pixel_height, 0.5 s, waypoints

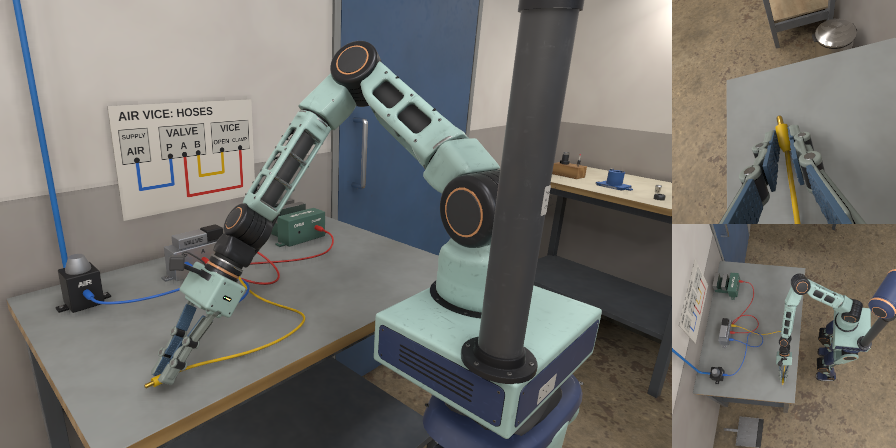R -283 501 684, -45 77 -45, -71 0 71, 14. Base. Camera 540, 0 32 95, 100 -1 0

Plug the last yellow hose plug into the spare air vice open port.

R194318089500529501486 B500500500
